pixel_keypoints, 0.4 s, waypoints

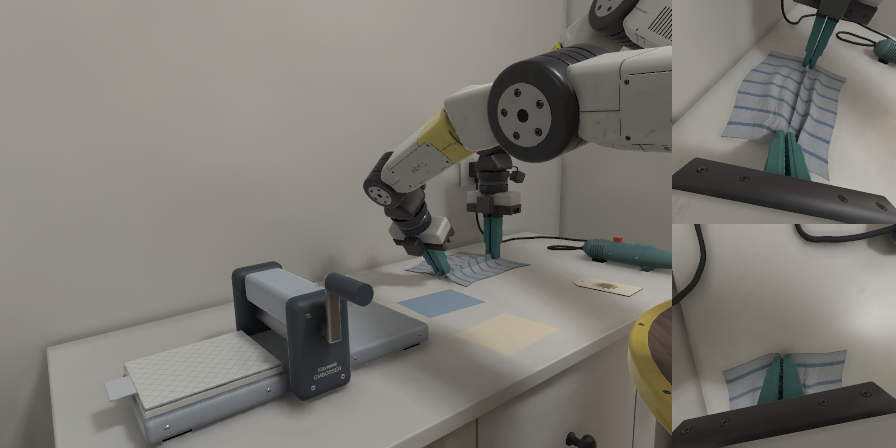R 366 67 1070, 5 98 17, 66 10 -75, 2. L 219 91 950, 48 64 60, 74 8 -67, 3. Camera 285, -5 -98 -17

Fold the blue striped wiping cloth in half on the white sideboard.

R656443493650519496656521501 L584484489605540499598538494
